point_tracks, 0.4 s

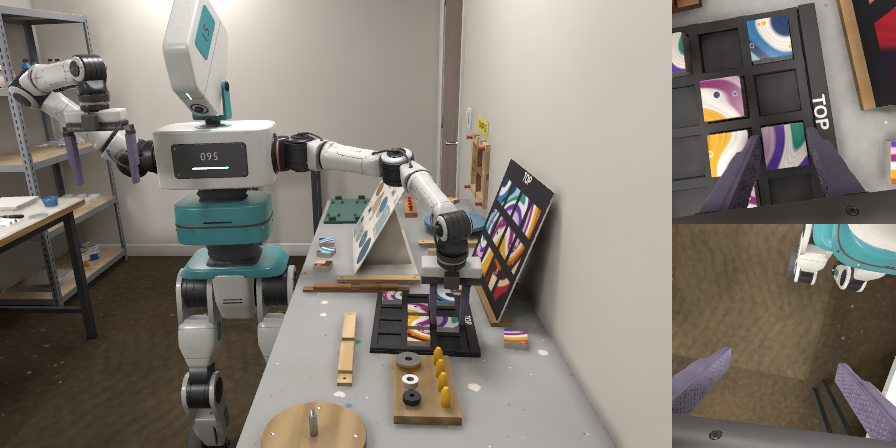R -558 -110 1267, 4 95 31, 100 -3 -3, 128. L 264 222 1229, 6 84 54, 99 1 -14, 55. Base. Camera 633, -4 -95 -31
0: (97.9, 128.4, 1.230)
1: (76.6, 178.8, 1.269)
2: (136.4, 177.0, 1.265)
10: (449.3, 277.0, 1.165)
11: (462.8, 317.4, 1.224)
12: (430.4, 316.1, 1.234)
base: (0.000, 0.000, 0.000)

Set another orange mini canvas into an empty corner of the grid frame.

10: (454.1, 264.2, 1.151)
11: (471.4, 306.1, 1.208)
12: (432.0, 304.2, 1.223)
